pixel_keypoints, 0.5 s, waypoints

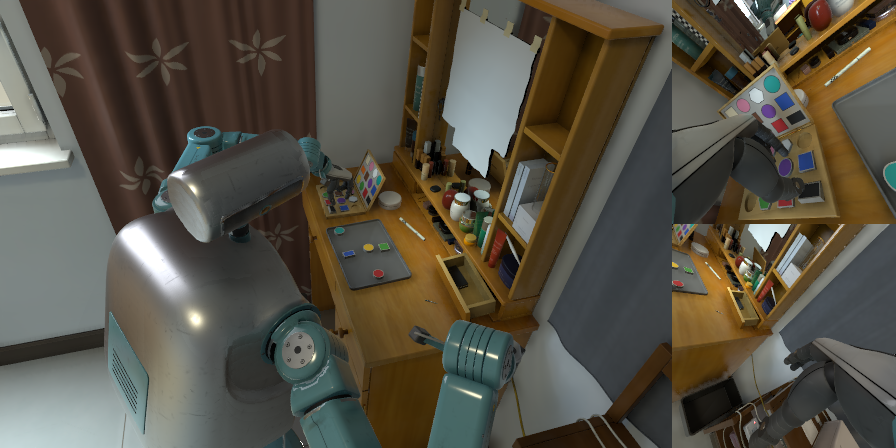R 239 254 716, 0 77 64, 76 -41 50, 96, tips 15 -12 123, 21 106 124, 4 106 125. L 13 -80 1401, -1 77 64, -80 38 -46, 23, tips 15 -20 124, 15 -74 126, 7 -43 74. Base. Camera 877, 0 -77 -64

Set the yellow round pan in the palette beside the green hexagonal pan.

R664666500 L496418488487468492503465485t500500500i500500500m500500500 B500500500
